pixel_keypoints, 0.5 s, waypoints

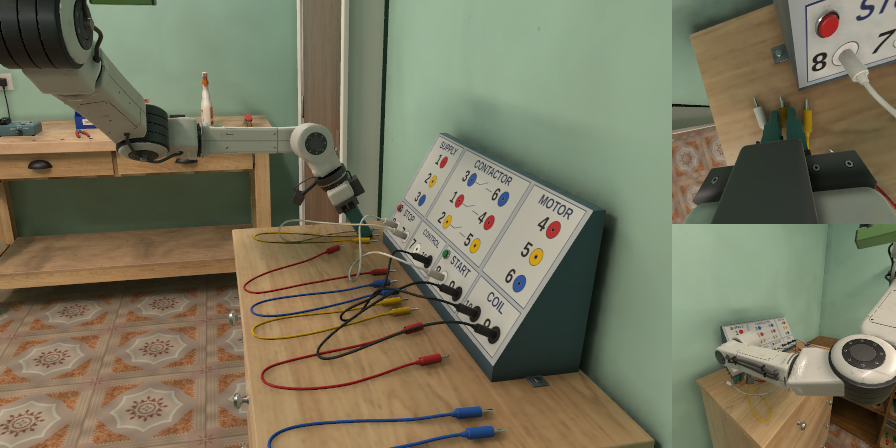R 59 13 1261, 49 81 33, 9 33 -94, 12. Base. Camera 451, 1 -94 -33

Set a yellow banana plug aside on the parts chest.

R493417504519483502521487511 B500500500
